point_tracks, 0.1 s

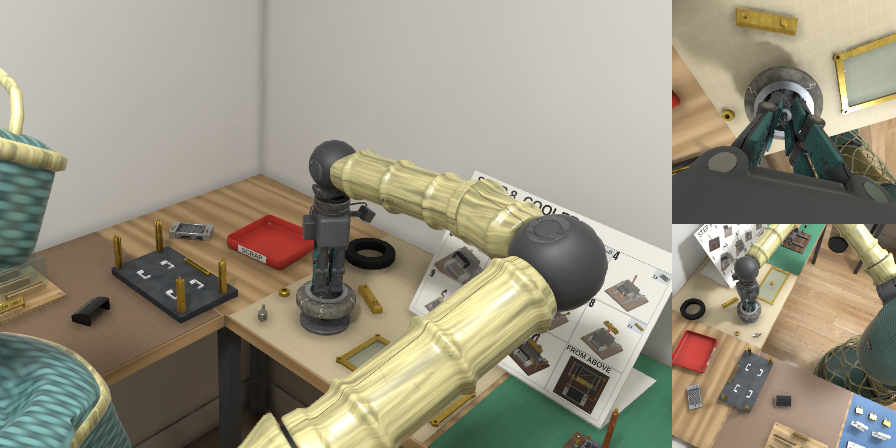R -16 103 1360, -6 88 47, 17 47 -87, 14. Camera 820, 6 -88 -47
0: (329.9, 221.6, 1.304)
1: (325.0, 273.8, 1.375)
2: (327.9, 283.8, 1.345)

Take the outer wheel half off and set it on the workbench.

0: (330.5, 210.4, 1.293)
1: (326.3, 265.7, 1.358)
2: (328.0, 271.4, 1.340)
